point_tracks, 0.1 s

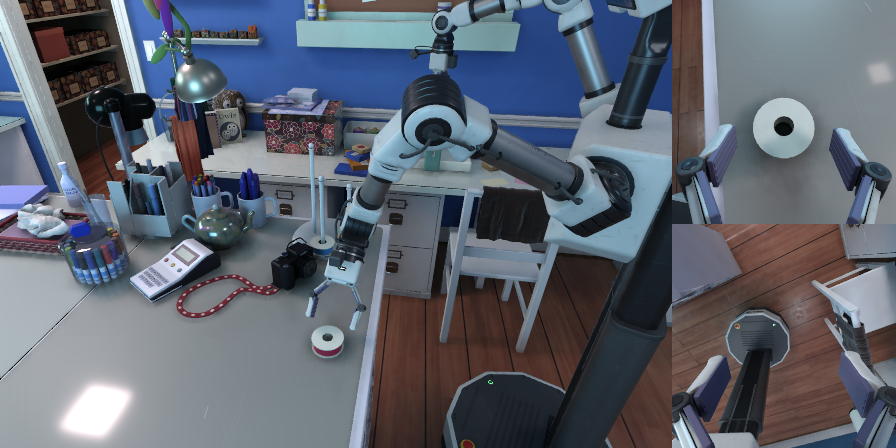R 328 -416 1354, 1 85 53, 53 -45 72, 96. L -10 202 867, -27 95 -18, -92 -20 33, 85. Camera 684, -1 -85 -53
0: (440.7, 55.6, 1.291)
1: (429.7, 99.1, 1.313)
2: (442.2, 90.9, 1.396)
10: (345.6, 264.6, 0.889)
11: (307.6, 313.4, 0.885)
12: (354.0, 327.3, 0.850)

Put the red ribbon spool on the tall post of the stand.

0: (440.6, 55.6, 1.291)
1: (429.5, 99.1, 1.313)
2: (442.1, 90.9, 1.396)
10: (343.3, 275.4, 0.889)
11: (305.2, 324.2, 0.885)
12: (351.4, 338.7, 0.850)
